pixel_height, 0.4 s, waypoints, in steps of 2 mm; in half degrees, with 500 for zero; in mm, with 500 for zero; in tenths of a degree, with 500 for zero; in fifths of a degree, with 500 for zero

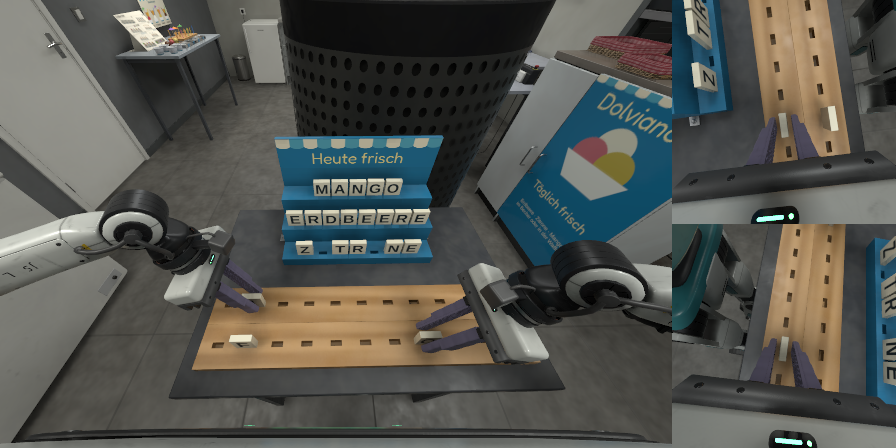R 173 456 126, -45 89 0, -2 0 100, 28. L -175 455 199, 31 95 1, 2 0 -100, 28. Base. Head 0 48. Camera 1353, 0 74 67, 100 0 0

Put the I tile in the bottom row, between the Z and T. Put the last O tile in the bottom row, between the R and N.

R427336449500500500472 L252298449500500500472 E500500
